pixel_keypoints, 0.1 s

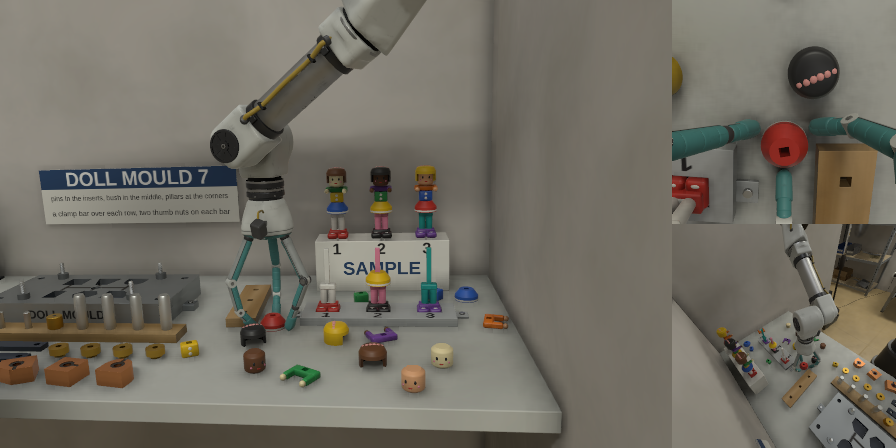R -103 158 916, 4 98 20, -85 -7 52, 50, tips 0 -30 199, 28 16 199, -27 16 199. Base. Camera 344, -3 -98 -20

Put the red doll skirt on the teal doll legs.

R433537500451647503424639497t500507500i494497500m504497500 B500500500
